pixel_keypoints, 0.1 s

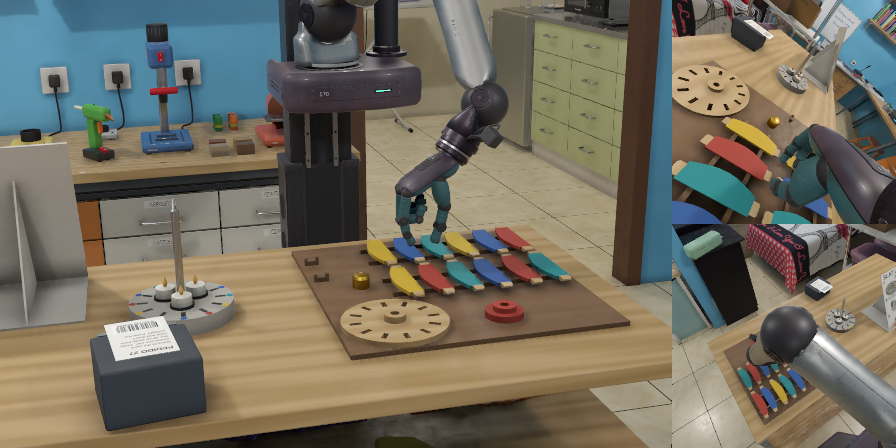R 140 21 1550, 4 97 24, -97 9 -21, 14, tips 15 27 124, 15 66 126, 6 44 74, -10 40 66, -22 39 60. Base. Camera 561, -3 -95 -30

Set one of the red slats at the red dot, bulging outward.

R583416501595522502573525501t500500501i500501500m500500500r500500500l501501500
